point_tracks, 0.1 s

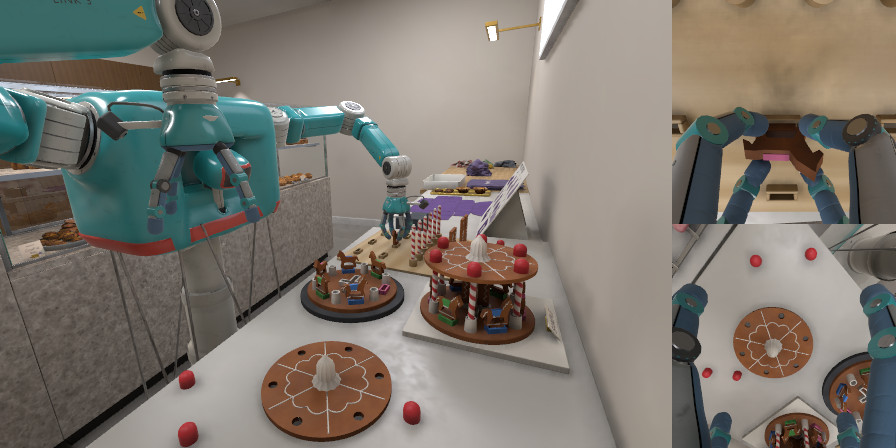R -163 -18 423, 5 96 26, 46 -26 85, 126, tips 0 -73 123, 72 0 123, 0 72 123, -72 0 123. L 192 34 1055, 4 96 27, 22 25 -94, 34, tips 0 24 123, 24 0 123, 0 -24 123, -24 0 123. Base. Camera 1224, -5 -96 -27
0: (192.0, 109.7, 0.391)
1: (154.4, 223.4, 0.360)
2: (246.3, 197.9, 0.485)
3: (0.000, -0.073, 0.123)
4: (0.072, 0.000, 0.123)
5: (0.000, 0.072, 0.123)
6: (-0.072, 0.000, 0.123)
10: (395.5, 196.7, 1.023)
11: (398.7, 236.2, 1.030)
12: (392.1, 231.5, 1.081)
13: (0.000, 0.024, 0.123)
14: (0.024, 0.000, 0.123)
15: (0.000, -0.024, 0.123)
16: (-0.024, 0.000, 0.123)
base: (0.000, 0.000, 0.000)

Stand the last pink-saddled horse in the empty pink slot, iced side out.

0: (191.9, 109.7, 0.391)
1: (154.3, 223.4, 0.360)
2: (246.2, 197.9, 0.485)
10: (395.4, 196.7, 1.024)
11: (398.6, 236.1, 1.031)
12: (392.2, 231.5, 1.080)
13: (0.000, 0.021, 0.123)
14: (0.022, 0.000, 0.123)
15: (0.000, -0.022, 0.123)
16: (-0.021, 0.000, 0.123)
